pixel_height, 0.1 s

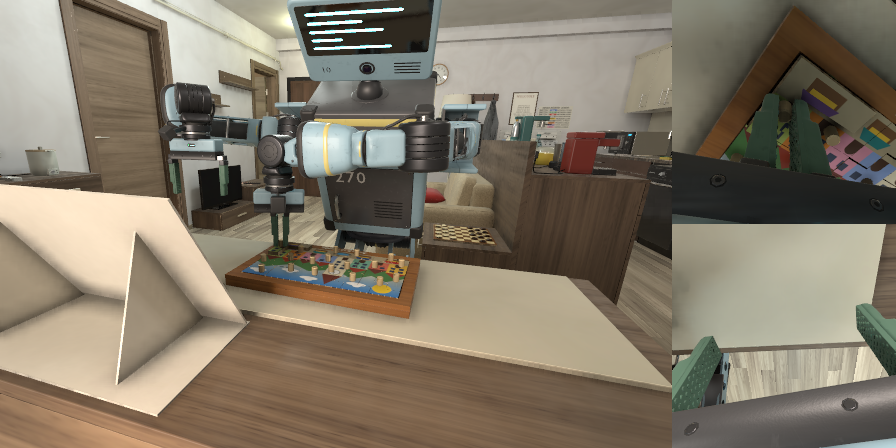R -332 133 786, -1 100 -1, -99 -1 11, 110. L -127 241 725, 0 100 0, 100 0 8, 11. Base. Camera 296, 0 26 96, 100 -2 0

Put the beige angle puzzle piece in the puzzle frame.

L280241051500500500489 B500500500
